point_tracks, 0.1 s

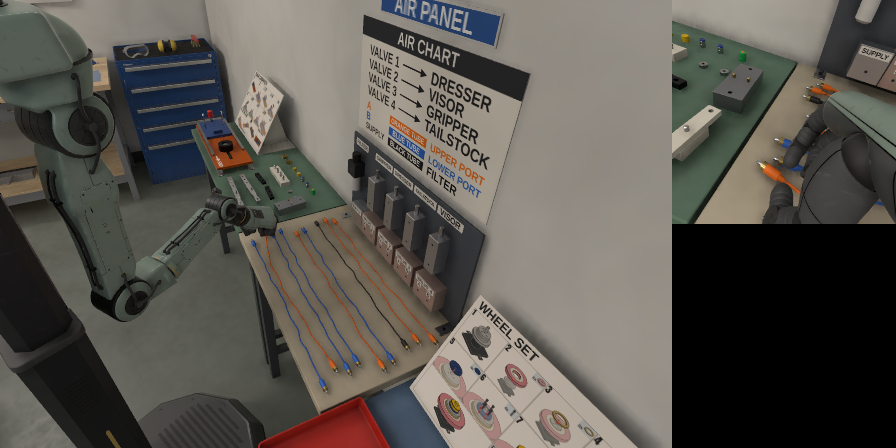R -262 24 1377, -18 52 83, 89 -27 36, 9, tips 22 36 129, 23 77 130, 8 53 89, -13 48 80. Base. Camera 889, 1 -80 -60
0: (259.2, 210.9, 1.277)
1: (254.4, 231.2, 1.371)
2: (262.5, 228.9, 1.382)
3: (0.022, 0.036, 0.129)
4: (0.023, 0.077, 0.130)
5: (0.008, 0.053, 0.089)
6: (-0.013, 0.048, 0.080)
base: (0.000, 0.000, 0.000)

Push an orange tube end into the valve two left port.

0: (260.7, 210.7, 1.292)
1: (257.5, 230.4, 1.389)
2: (265.5, 228.0, 1.398)
3: (0.022, 0.035, 0.129)
4: (0.023, 0.076, 0.130)
5: (0.007, 0.053, 0.089)
6: (-0.014, 0.048, 0.080)
